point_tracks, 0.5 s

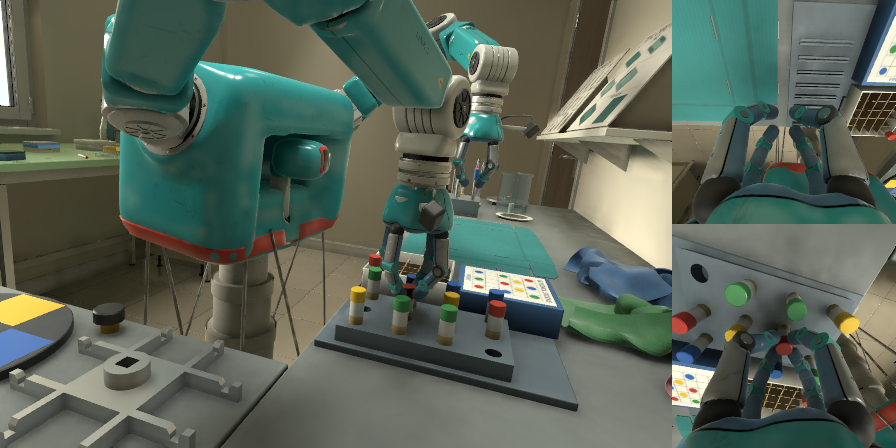R 90 77 512, -9 97 22, -66 -22 72, 16, tips 0 -15 124, 14 0 124, 0 15 124, -14 0 124. L 266 -84 812, -10 97 22, 47 24 -85, 21, tips 0 17 123, 17 0 123, 0 -17 123, -17 0 123. Base. Camera 250, 8 -97 -22
0: (420.5, 188.9, 0.486)
1: (419.7, 290.3, 0.499)
2: (396.5, 280.7, 0.526)
3: (0.000, -0.015, 0.124)
4: (0.014, 0.000, 0.124)
5: (0.000, 0.015, 0.124)
6: (-0.014, 0.000, 0.124)
10: (482.4, 116.6, 0.786)
11: (479.2, 181.4, 0.795)
12: (463.6, 178.2, 0.829)
13: (0.000, 0.017, 0.123)
14: (0.017, 0.000, 0.123)
15: (0.000, -0.017, 0.123)
16: (-0.017, 0.000, 0.123)
base: (0.000, 0.000, 0.000)

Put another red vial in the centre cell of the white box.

0: (423.8, 164.1, 0.480)
1: (417.3, 265.4, 0.499)
2: (404.3, 260.7, 0.513)
3: (0.000, -0.004, 0.119)
4: (0.000, 0.000, 0.115)
5: (0.000, 0.001, 0.116)
6: (-0.001, 0.000, 0.116)
10: (482.6, 116.7, 0.786)
11: (479.4, 181.4, 0.794)
12: (463.8, 178.2, 0.829)
14: (0.018, 0.000, 0.123)
